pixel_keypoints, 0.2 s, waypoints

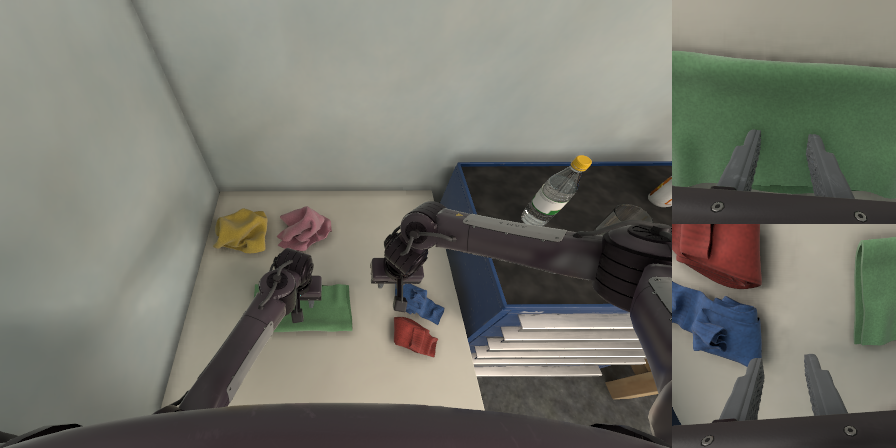R 135 150 792, 0 46 89, -100 0 0, 35. L -92 211 842, -1 58 82, -100 -1 -1, 40. Base. Head 0 54. Camera 1644, 0 -58 -82

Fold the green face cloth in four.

R561563500 L461589505 B500500500
